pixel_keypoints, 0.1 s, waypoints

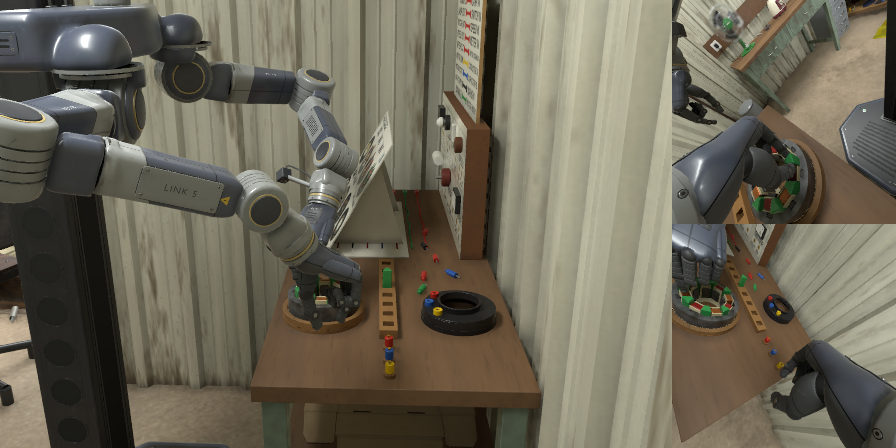R -10 140 1006, 1 94 33, 85 -18 49, 13, tips 15 27 124, 15 67 126, 6 43 74, -10 40 66, -21 39 60. L -62 100 1268, -1 95 31, 41 -27 87, 2, tips 15 -34 124, 16 -58 126, 7 -44 67, -10 -41 60, -21 -41 54. Base. Camera 583, -1 -94 -33

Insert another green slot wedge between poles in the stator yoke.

R491526500484642501501635499t500500500i500499500m500499498r500500500l500500500 L466487500470573503463581497t500506500i499493500m500500501r500500501l500500500 B500500500
